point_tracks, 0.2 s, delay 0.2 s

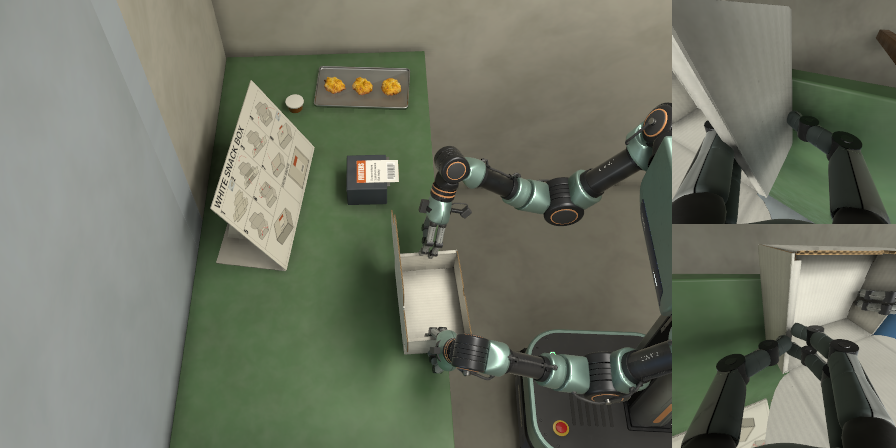R 226 61 1749, -19 86 47, 11 50 -86, 0, tips 0 0 141, 12 15 149, -12 9 147. L 230 299 1669, -21 14 97, -4 99 -15, 7, tips 0 11 143, 12 -13 145, -12 -12 145. Base. Camera 2368, -6 -55 -83
0: (437.7, 205.7, 1.692)
1: (424.2, 245.3, 1.757)
2: (426.0, 249.5, 1.740)
3: (0.000, 0.000, 0.141)
4: (0.012, 0.015, 0.149)
5: (-0.012, 0.009, 0.147)
10: (449.3, 349.8, 1.552)
11: (431.0, 353.6, 1.667)
12: (431.1, 342.2, 1.671)
13: (0.000, 0.011, 0.143)
14: (0.012, -0.013, 0.145)
15: (-0.012, -0.012, 0.145)
base: (0.000, 0.000, 0.000)

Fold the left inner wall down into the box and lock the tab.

0: (436.8, 211.3, 1.709)
1: (424.8, 250.0, 1.776)
2: (426.5, 254.3, 1.759)
3: (0.000, -0.003, 0.143)
4: (0.012, 0.003, 0.145)
5: (-0.012, 0.001, 0.145)
10: (459.2, 352.7, 1.578)
11: (431.2, 355.3, 1.685)
12: (432.0, 346.9, 1.689)
13: (0.000, 0.005, 0.141)
14: (0.012, -0.007, 0.144)
15: (-0.012, -0.007, 0.143)
